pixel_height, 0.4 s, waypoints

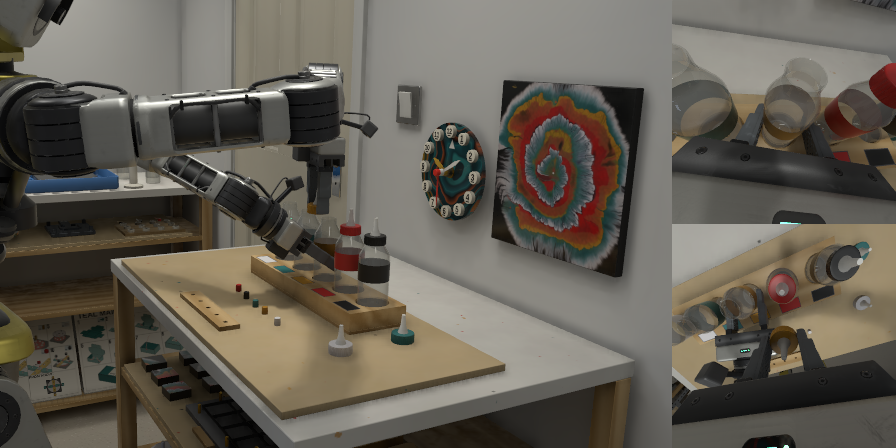R -23 247 1292, -1 100 -1, 38 0 -93, 36. L -2 366 1374, 79 57 24, 30 0 -96, 49. Base. Camera 448, 1 21 98, 100 -3 0

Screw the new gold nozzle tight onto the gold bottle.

R327198199501439500489 L327260079500500500492 B500500500
